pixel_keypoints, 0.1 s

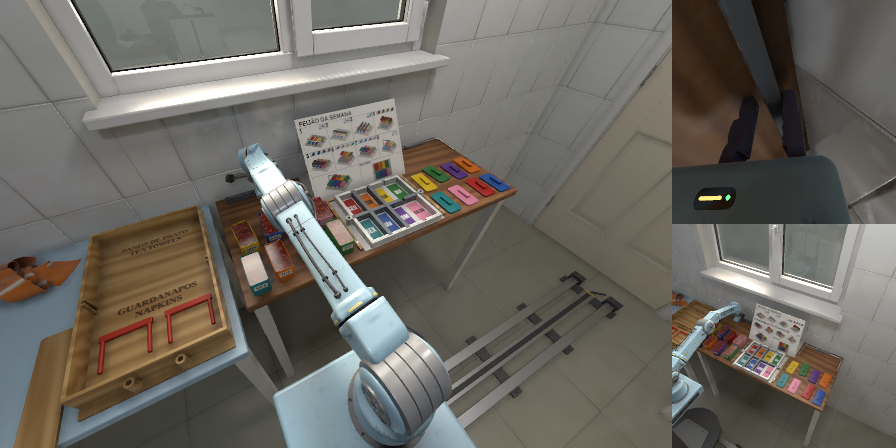R -303 -141 1014, -20 35 91, -41 -88 25, 27. Base. Camera 660, 0 -69 -72

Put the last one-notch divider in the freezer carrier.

R420421493425456490421441493 B500500500
